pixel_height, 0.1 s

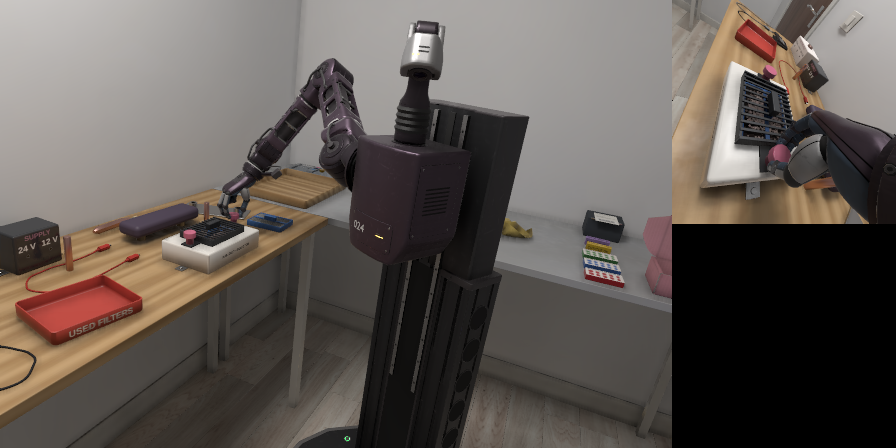R -236 455 1257, 0 100 0, -86 0 -52, 20, tips 15 26 103, 19 58 105, 4 59 105, -8 34 52, -17 33 47. Base. Camera 543, 4 34 94, 99 -11 0

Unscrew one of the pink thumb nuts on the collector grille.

R234213089500475500485t503541474i498475490m500475488r500500498l500500498 B500500500
